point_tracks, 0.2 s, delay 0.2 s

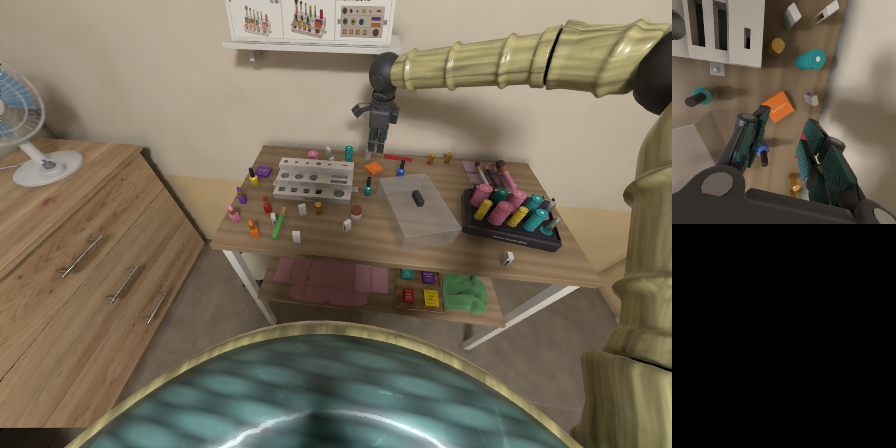R 139 -276 810, 6 42 91, 28 -88 39, 46. Camera 583, 0 -64 -77
0: (380.6, 109.9, 0.701)
1: (374.5, 147.7, 0.797)
2: (378.7, 132.8, 0.823)

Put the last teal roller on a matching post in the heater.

0: (353.1, 109.4, 0.735)
1: (350.6, 143.6, 0.838)
2: (355.4, 128.2, 0.858)
